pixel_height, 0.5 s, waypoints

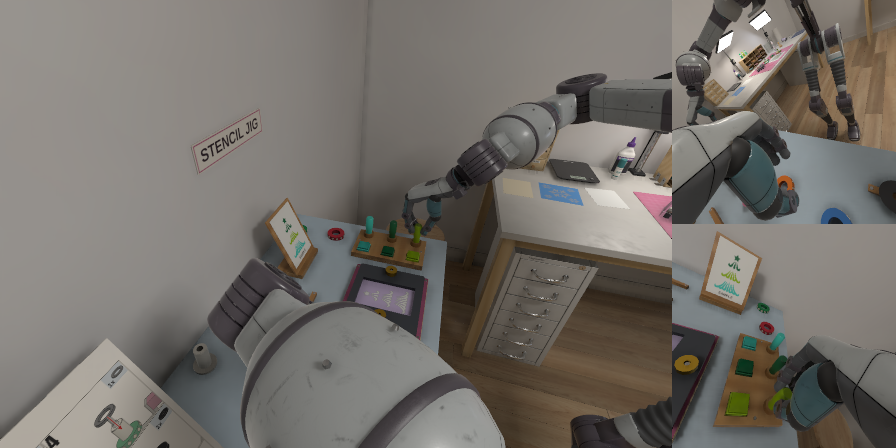R 238 546 774, 2 100 0, -76 1 65, 9, tips 22 43 152, 34 74 155, 9 71 154. L 31 504 289, 0 100 0, -86 0 -51, 51, tips 21 -23 153, 34 -93 155, 9 -94 154. Base. Camera 625, 0 57 82, 100 -1 0

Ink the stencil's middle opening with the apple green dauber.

R418226112500501500491t501517494i497488496m500493497 L352384122500500500501t501500500i500499500m500500500 B500500500
